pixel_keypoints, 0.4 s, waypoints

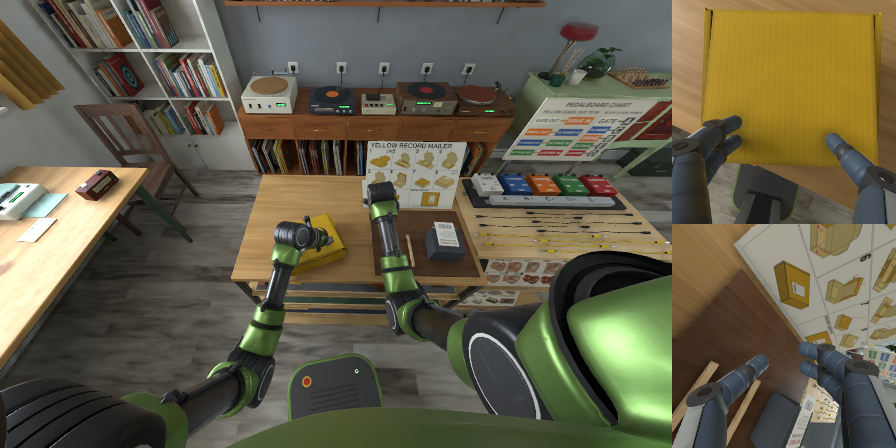R 221 -48 912, 50 -7 86, 43 -85 -31, 33, tips 0 -25 146, 12 24 147, -12 24 147. L -84 88 842, -13 33 93, 95 -24 22, 91, tips 0 54 145, 12 -53 147, -12 -54 146. Base. Head -10 54. Camera 833, 0 -59 -81

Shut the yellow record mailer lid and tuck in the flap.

R559456562572475528581464516t500500500i500500500m500500500 L479525522490533517465543521t500499500i500499500m500500500
